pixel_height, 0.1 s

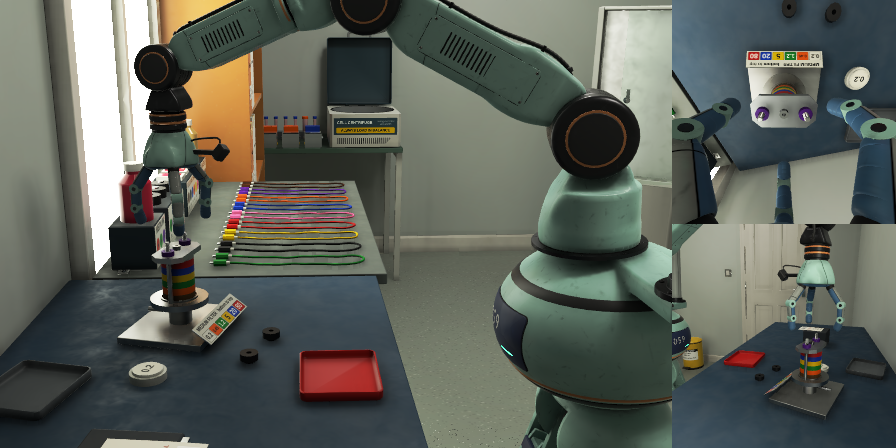R -273 314 1191, 1 100 0, -68 1 -73, 108, tips 0 -62 147, 53 31 147, -54 31 147. Base. Camera 516, 0 26 96, 100 0 0

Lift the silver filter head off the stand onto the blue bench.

R173221194500500501501t500500500i500500500m500500500 B500500500
